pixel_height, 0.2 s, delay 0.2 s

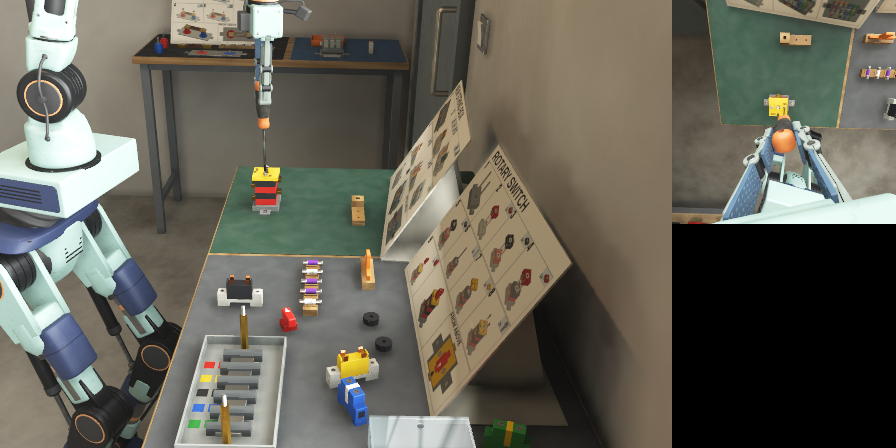R -145 407 1427, -3 100 1, 29 2 -96, 31. Base. Camera 681, 1 45 89, 100 -2 0

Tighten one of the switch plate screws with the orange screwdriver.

R262090275500394500491
